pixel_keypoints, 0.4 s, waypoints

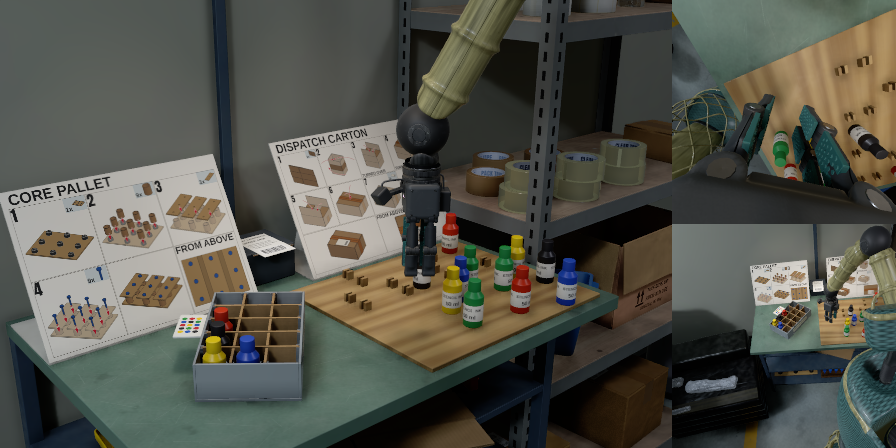R 142 64 1411, 0 94 33, -2 -33 94, 36. Base. Camera 670, 0 -94 -33

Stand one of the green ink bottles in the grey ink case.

R640457521640563521635545520 B500500500
